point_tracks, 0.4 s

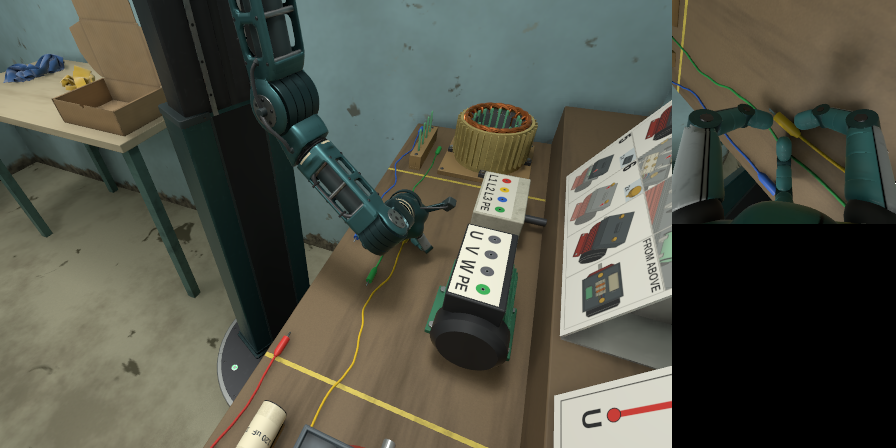R 162 22 857, 26 33 91, -35 91 -23, 28, tips 0 -23 137, 19 11 136, -19 11 136. Base. Camera 1355, -5 -76 -65
0: (401.6, 214.3, 0.748)
1: (410.5, 223.1, 0.863)
2: (404.0, 242.7, 0.852)
3: (0.000, -0.023, 0.137)
4: (0.019, 0.011, 0.136)
5: (-0.019, 0.011, 0.136)
base: (0.000, 0.000, 0.000)

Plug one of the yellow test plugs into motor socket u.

0: (401.6, 215.9, 0.752)
1: (409.7, 227.2, 0.865)
2: (405.1, 241.3, 0.857)
3: (0.000, -0.015, 0.136)
4: (0.013, 0.008, 0.137)
5: (-0.013, 0.008, 0.136)
